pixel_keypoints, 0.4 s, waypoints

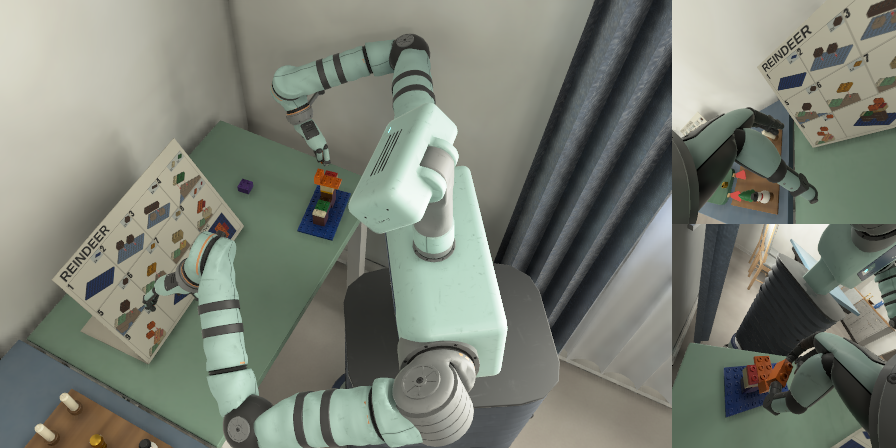R -37 -164 1533, 12 53 84, 44 73 -52, 17, tips 15 18 91, 14 58 92, 6 37 53. L -311 154 1213, 0 59 81, 100 -5 3, 81, tips 13 10 103, 18 -89 104, 3 -89 105. Base. Camera 1303, 0 -58 -81

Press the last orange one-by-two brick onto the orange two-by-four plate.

R492369499496412496496423501t500511496i502488495m500500500 L329567500 B499500500
